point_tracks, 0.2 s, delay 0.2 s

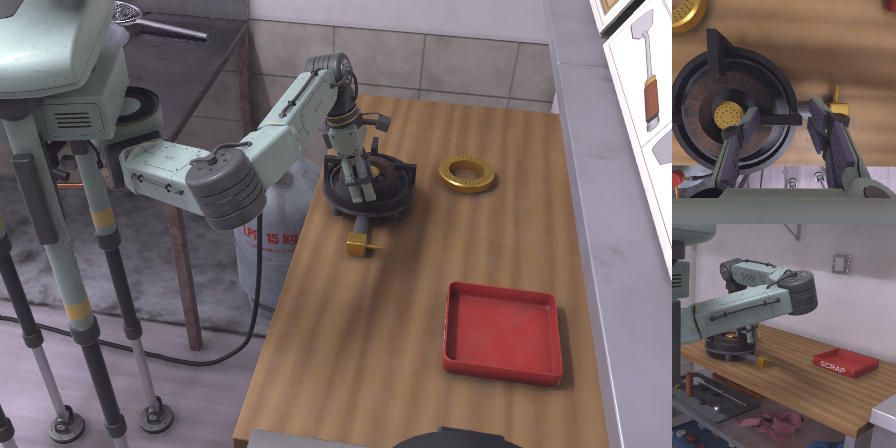R 59 -82 1396, 29 77 56, -17 62 -77, 62. Base. Camera 912, 2 -78 -63
0: (347.4, 131.3, 1.328)
1: (367.1, 170.6, 1.427)
2: (361.6, 194.2, 1.364)
base: (0.000, 0.000, 0.000)

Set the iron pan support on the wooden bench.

0: (347.3, 131.5, 1.328)
1: (365.8, 176.3, 1.412)
2: (362.9, 188.5, 1.379)
